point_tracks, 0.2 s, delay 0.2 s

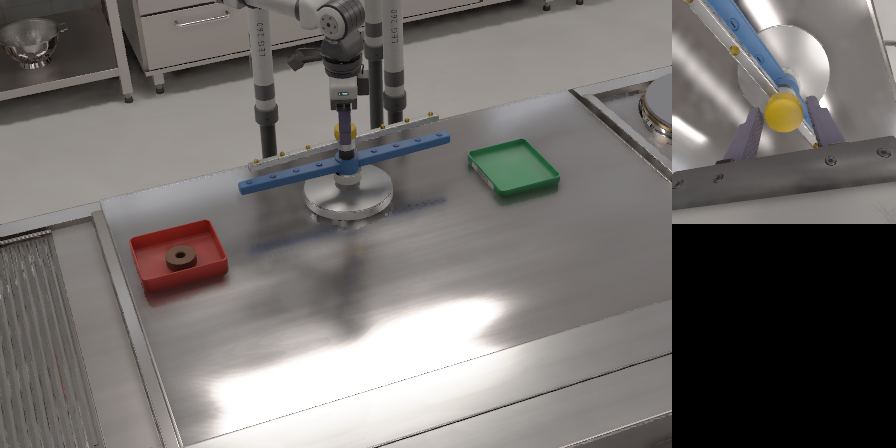R 17 -173 1909, 4 80 60, 1 -60 80, 50. Camera 1152, -4 -80 -60
0: (342.0, 69.9, 1.837)
1: (344.4, 138.6, 1.881)
2: (344.4, 118.1, 1.937)

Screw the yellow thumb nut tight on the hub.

0: (342.7, 46.5, 1.822)
1: (344.9, 117.3, 1.859)
2: (342.4, 99.4, 1.917)
